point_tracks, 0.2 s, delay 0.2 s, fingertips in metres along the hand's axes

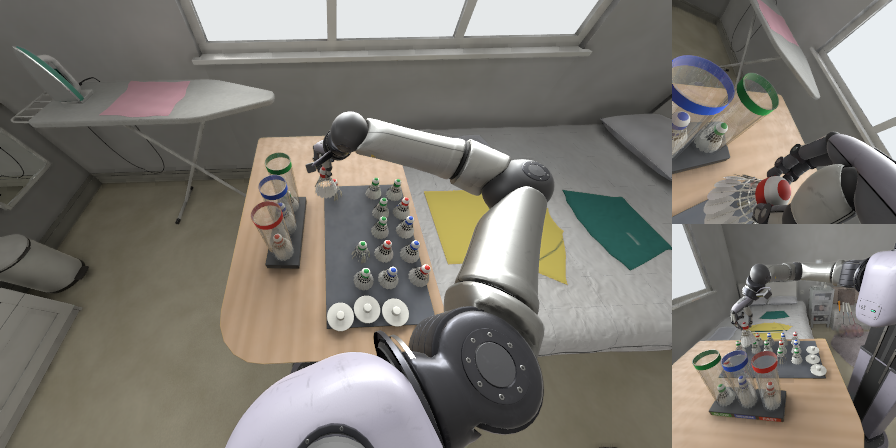R -32 -143 608, 0 54 84, -47 -75 47, 21, tips 13 19 105, 20 52 106, 5 53 105, -9 34 53. Base. Head -21 57. Camera 735, 0 -54 -84
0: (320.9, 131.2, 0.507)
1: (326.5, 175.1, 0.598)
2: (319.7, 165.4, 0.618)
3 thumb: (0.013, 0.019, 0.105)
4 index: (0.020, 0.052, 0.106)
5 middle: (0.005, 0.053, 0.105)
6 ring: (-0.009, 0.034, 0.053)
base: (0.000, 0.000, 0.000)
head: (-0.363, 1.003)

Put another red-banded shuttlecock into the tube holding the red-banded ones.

0: (276.3, 130.1, 0.423)
1: (290.4, 178.9, 0.519)
2: (284.3, 172.4, 0.530)
3 thumb: (0.013, 0.023, 0.104)
4 index: (0.020, 0.051, 0.105)
5 middle: (0.005, 0.052, 0.105)
